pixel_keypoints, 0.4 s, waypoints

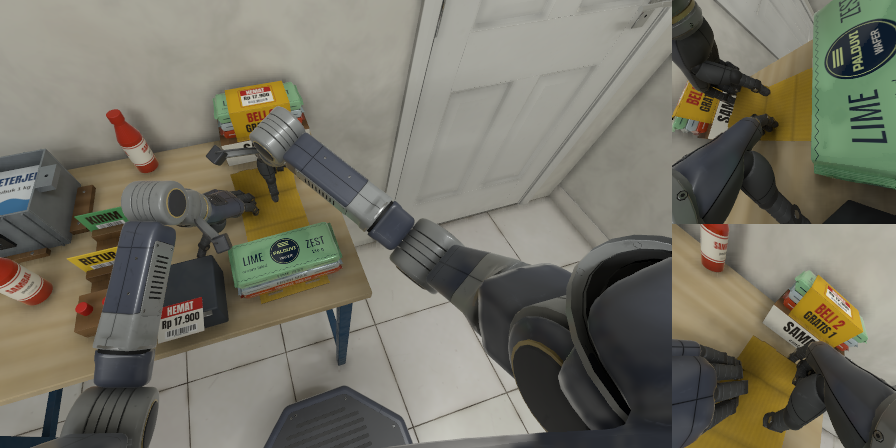R -148 -96 738, -3 61 79, -32 -76 57, 53, tips 15 1 124, 16 95 126, 6 43 74, -10 40 66, -21 39 60. L -232 19 710, -21 54 82, -57 61 -55, 96, tips 15 29 113, 21 -121 114, 4 -123 115, -13 -123 111, -29 -118 91. Base. Head -18 56. Camera 612, 0 -56 -83

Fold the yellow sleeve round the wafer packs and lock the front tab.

R430384467440461485433427473t501500500i499497500m500500500r500500500l500500500 L390463503372538497411491501t500500500i500502501m500505502r500499499l499499499 B500500500 E500500
